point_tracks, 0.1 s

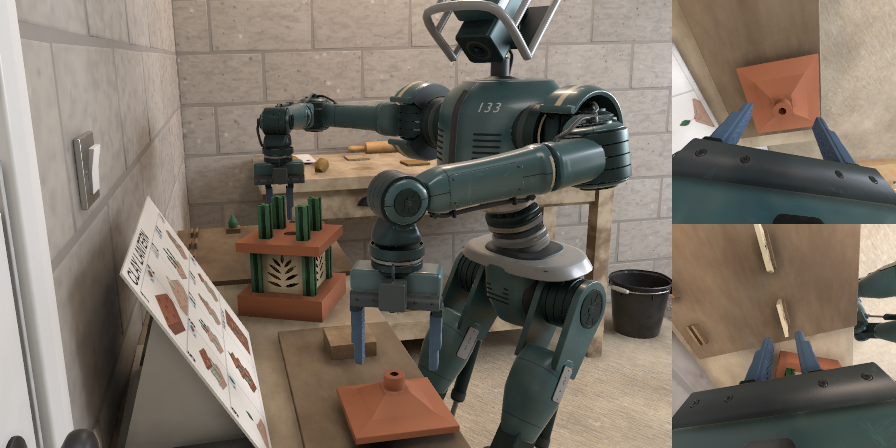R -126 -22 1504, 2 97 24, 99 -5 14, 31. L 78 170 856, 2 97 24, 98 4 -22, 84. Base. Camera 479, -3 -97 -24
0: (277.3, 160.6, 1.476)
1: (268.1, 213.8, 1.501)
2: (290.5, 212.7, 1.508)
10: (395.8, 266.1, 0.827)
11: (436.2, 358.2, 0.845)
12: (355.5, 351.7, 0.868)
base: (0.000, 0.000, 0.000)

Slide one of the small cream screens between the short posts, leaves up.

0: (277.3, 172.5, 1.487)
1: (268.3, 225.2, 1.511)
2: (290.4, 223.9, 1.520)
10: (395.8, 266.2, 0.827)
11: (436.2, 358.4, 0.845)
12: (355.5, 351.9, 0.868)
